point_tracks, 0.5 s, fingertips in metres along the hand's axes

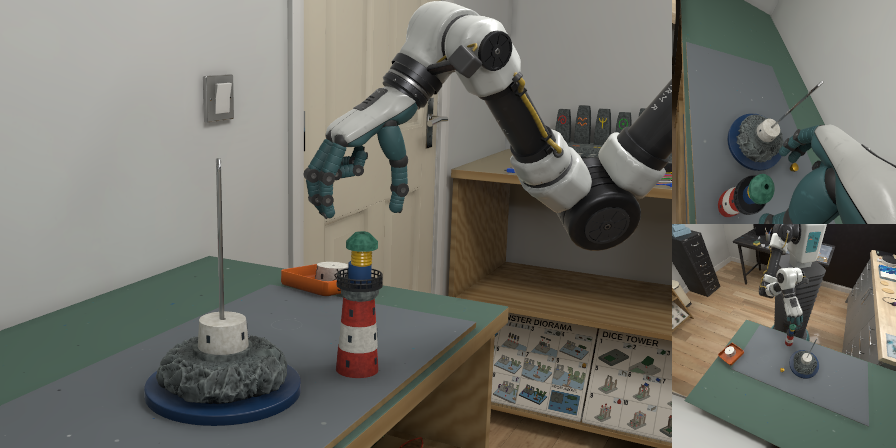R 30 -24 994, -1 97 23, -96 5 -28, 70, tips 15 4 124, 24 89 125, 6 90 126, -10 40 66, -22 39 59. Base. Camera 1268, 1 -97 -22
0: (362.4, 100.4, 0.966)
1: (396.3, 200.9, 1.006)
2: (323.7, 204.5, 0.981)
3 thumb: (0.015, 0.004, 0.124)
4 index: (0.024, 0.089, 0.125)
5 middle: (0.006, 0.090, 0.126)
6 ring: (-0.010, 0.040, 0.066)
7 little: (-0.022, 0.039, 0.059)
base: (0.000, 0.000, 0.000)

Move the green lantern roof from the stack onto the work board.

0: (362.3, 123.5, 0.972)
1: (389.6, 223.2, 1.009)
2: (331.0, 226.5, 0.988)
3 thumb: (0.015, 0.018, 0.124)
4 index: (0.024, 0.081, 0.125)
5 middle: (0.007, 0.081, 0.125)
6 ring: (-0.010, 0.040, 0.065)
7 little: (-0.021, 0.040, 0.059)
